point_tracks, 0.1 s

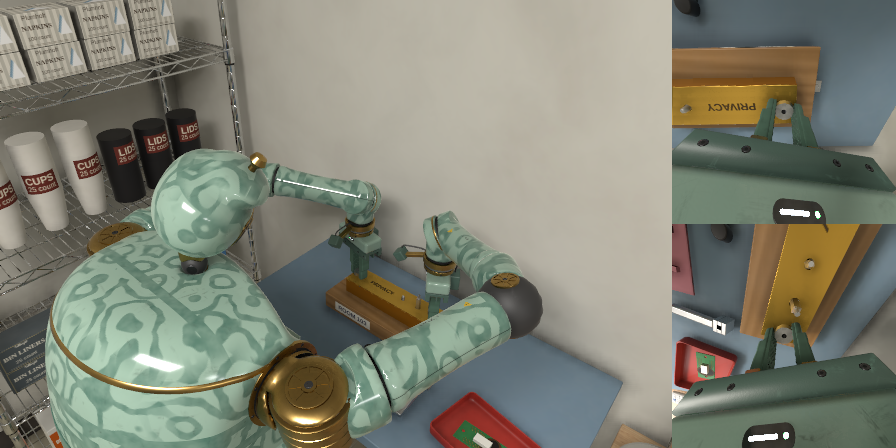R 217 193 1096, 1 84 54, 19 -53 83, 23. L 58 115 1219, 1 83 55, -55 -45 70, 22. Base. Camera 1714, -1 -84 -55
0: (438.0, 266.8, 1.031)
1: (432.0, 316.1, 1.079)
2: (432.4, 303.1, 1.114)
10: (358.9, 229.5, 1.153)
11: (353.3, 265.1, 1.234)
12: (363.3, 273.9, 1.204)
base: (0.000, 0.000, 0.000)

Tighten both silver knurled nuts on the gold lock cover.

0: (437.8, 266.6, 1.031)
1: (429.8, 311.9, 1.089)
2: (434.5, 307.1, 1.102)
10: (358.7, 229.4, 1.152)
11: (357.3, 266.7, 1.227)
12: (358.3, 271.9, 1.211)
